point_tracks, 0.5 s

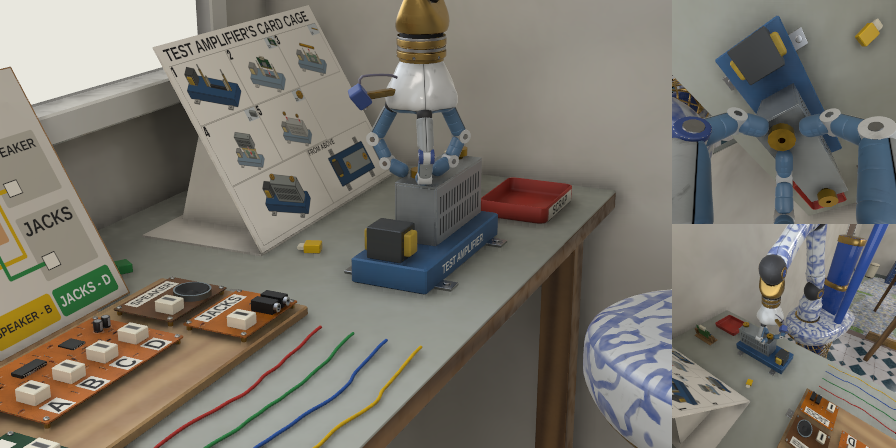R 105 -57 1390, 2 95 33, -3 -32 95, 34, tips 0 -25 133, 21 12 133, -21 13 132. Camera 503, -2 -95 -32
0: (420.2, 81.9, 1.351)
1: (421.8, 183.5, 1.365)
2: (417.3, 171.2, 1.415)
3: (0.000, -0.025, 0.133)
4: (0.021, 0.012, 0.133)
5: (-0.021, 0.013, 0.132)

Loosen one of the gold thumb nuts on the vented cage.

0: (420.9, 82.3, 1.351)
1: (401.1, 180.4, 1.380)
2: (439.7, 174.8, 1.399)
3: (0.000, -0.025, 0.132)
